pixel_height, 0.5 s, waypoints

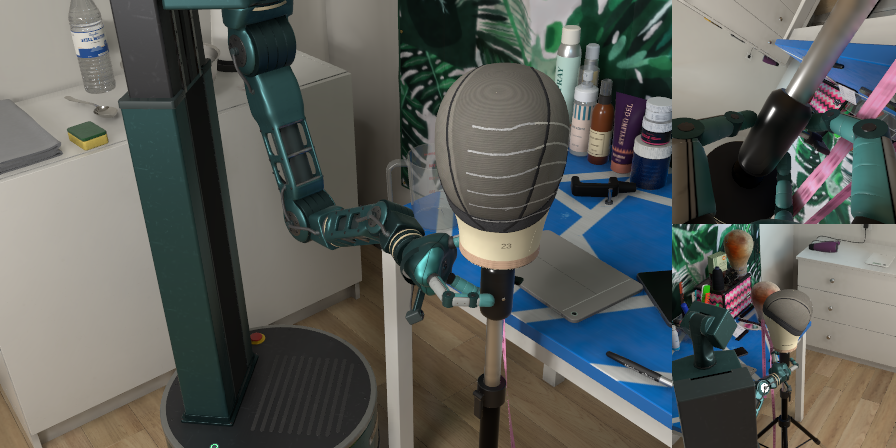R 206 700 971, 83 4 -55, 55 0 84, 58, tips 0 -42 145, 30 17 144, -30 18 145. Camera 833, -3 51 86, 100 6 0

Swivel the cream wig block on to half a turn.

R496284133500465500485t500517494i489494495m511493496
